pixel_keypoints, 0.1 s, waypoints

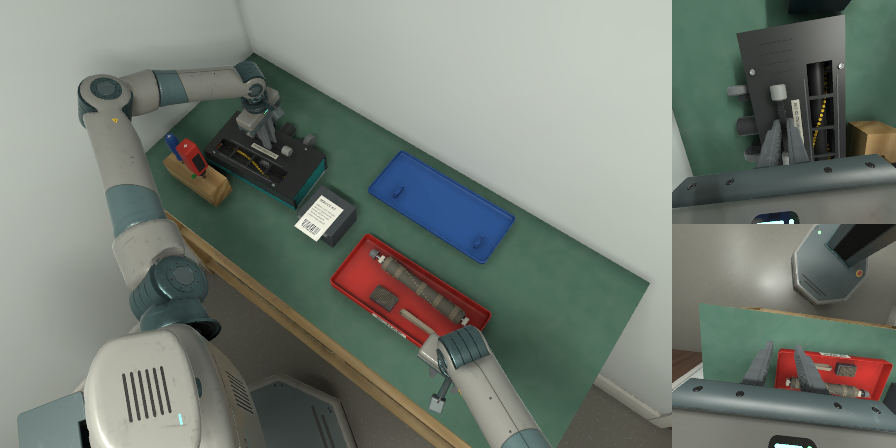R 224 319 1070, 7 44 90, -77 -54 33, 40. L -189 -235 1486, 8 43 90, -54 78 -33, 11. Base. Camera 1297, -7 -44 -89

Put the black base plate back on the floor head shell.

R615714499620744500595716500 L424338501431381502435373500 B500500500
